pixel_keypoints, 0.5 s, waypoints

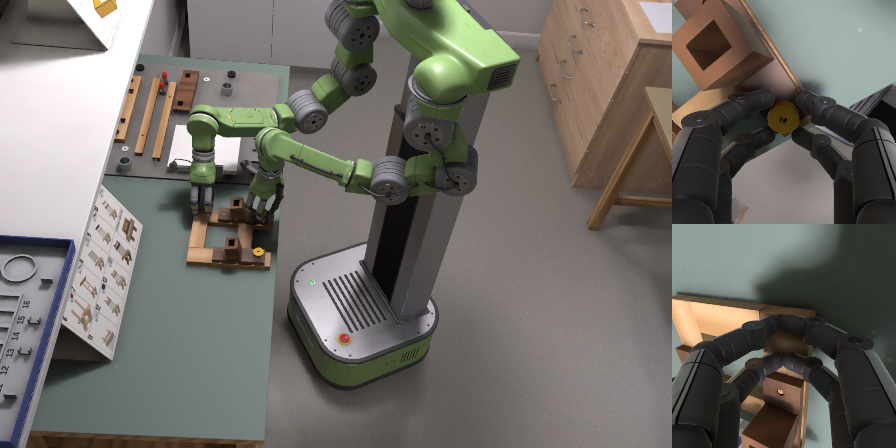R -368 -38 2032, -9 90 42, -4 -43 90, 0, tips 18 -8 145, 18 5 144, -18 6 144, -18 -7 146. L -202 -36 2024, -19 64 74, 58 -54 61, 16, tips 19 16 146, 18 -16 147, -18 -15 146, -18 15 146. Base. Camera 1579, 10 -65 -76

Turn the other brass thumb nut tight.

R367418501366482499367476503t500502499i500501500m500501500r500503498 L430435500429472502422487499t500501500i500499500m500499500r500502500 B500500500
